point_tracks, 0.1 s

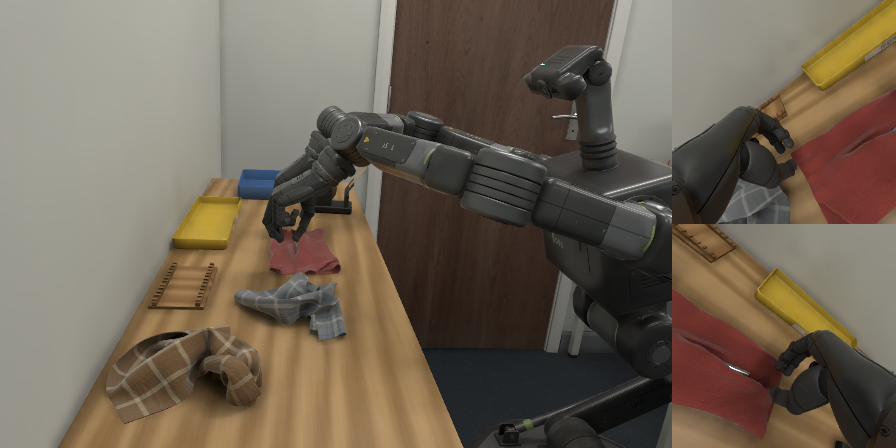R -96 -25 1246, 3 95 32, -100 4 -4, 22, tips 15 28 124, 23 65 125, 6 65 125, -10 41 66, -21 39 59. L -91 20 1037, -12 93 35, 99 9 9, 15, tips 15 -33 124, 24 -62 125, 7 -63 125, -11 -40 66, -22 -39 59. Base. Camera 1231, 6 -95 -32
0: (290.6, 161.2, 1.207)
1: (302.4, 212.0, 1.247)
2: (284.3, 212.8, 1.245)
3: (0.015, 0.028, 0.124)
4: (0.023, 0.065, 0.125)
5: (0.006, 0.065, 0.125)
6: (-0.010, 0.041, 0.066)
7: (-0.021, 0.039, 0.059)
10: (293.3, 173.5, 0.995)
11: (296.9, 234.4, 1.039)
12: (278.6, 232.8, 1.036)
13: (0.015, -0.033, 0.124)
14: (0.024, -0.062, 0.125)
15: (0.007, -0.063, 0.125)
16: (-0.011, -0.040, 0.066)
17: (-0.022, -0.039, 0.059)
base: (0.000, 0.000, 0.000)

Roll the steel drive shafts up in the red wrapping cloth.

0: (292.7, 154.8, 1.230)
1: (302.0, 205.4, 1.268)
2: (284.2, 205.4, 1.266)
10: (287.5, 174.1, 1.020)
11: (292.4, 233.8, 1.063)
12: (273.7, 232.4, 1.059)
13: (0.015, -0.031, 0.124)
17: (-0.021, -0.040, 0.059)
